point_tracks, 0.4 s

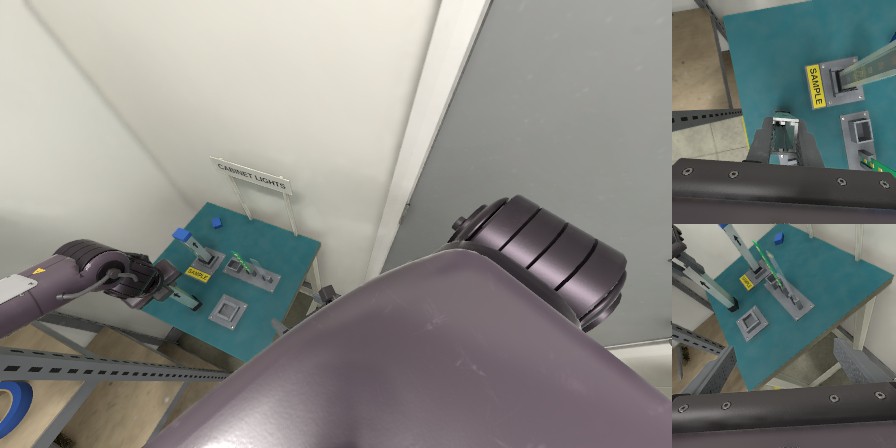R -94 212 591, -63 -4 77, 74 -32 59, 110. L -456 171 648, -28 34 90, 61 -66 44, 23. Base. Head -39 56. Camera 793, 0 -55 -83
0: (326.3, 327.6, 0.498)
1: (273.1, 324.4, 0.553)
2: (317.5, 296.3, 0.630)
10: (147.0, 281.4, 0.540)
11: (172.8, 280.6, 0.657)
12: (158.3, 293.0, 0.638)
base: (0.000, 0.000, 0.000)
head: (-0.685, 0.985)

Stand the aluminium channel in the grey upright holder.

0: (326.9, 327.9, 0.498)
1: (273.6, 324.7, 0.552)
2: (318.0, 296.5, 0.629)
10: (153.5, 285.7, 0.556)
11: (174.0, 287.0, 0.669)
12: (167.2, 292.8, 0.660)
